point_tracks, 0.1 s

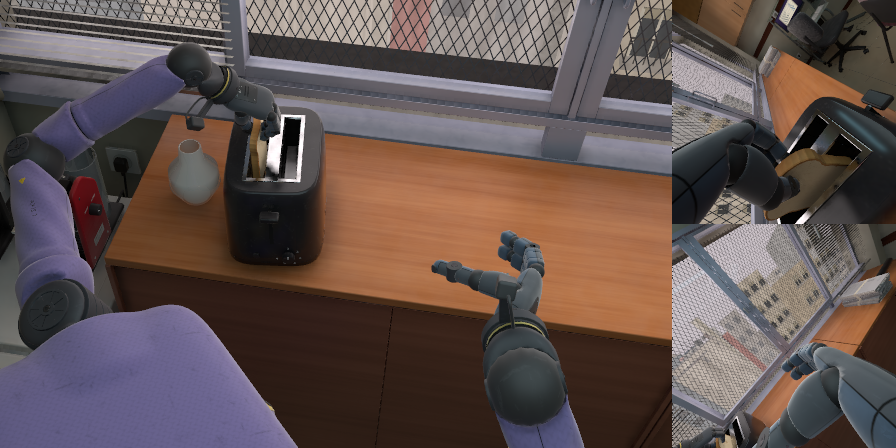R 161 38 897, -55 -43 71, 83 -22 51, 83, tips 17 -11 104, 26 92 107, 7 92 107. L -137 -168 1406, -1 39 92, -100 -1 -1, 3, tips 17 -28 106, 26 -47 107, 7 -47 107. Camera 1176, 2 -67 -74
0: (555.5, 310.3, 0.811)
1: (442.0, 267.8, 0.870)
2: (508.6, 245.8, 0.923)
3: (0.017, -0.011, 0.104)
4: (0.026, 0.092, 0.107)
5: (0.007, 0.092, 0.107)
10: (252.5, 92.6, 1.295)
11: (252.0, 129.1, 1.406)
12: (265.0, 129.2, 1.406)
13: (0.017, -0.028, 0.106)
14: (0.026, -0.047, 0.107)
15: (0.007, -0.047, 0.107)

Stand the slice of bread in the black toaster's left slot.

0: (555.6, 310.5, 0.811)
1: (442.0, 267.9, 0.870)
2: (508.7, 245.9, 0.923)
10: (252.5, 98.3, 1.304)
11: (252.3, 134.1, 1.414)
12: (264.6, 134.2, 1.414)
13: (0.017, -0.029, 0.105)
14: (0.026, -0.047, 0.106)
15: (0.007, -0.047, 0.106)
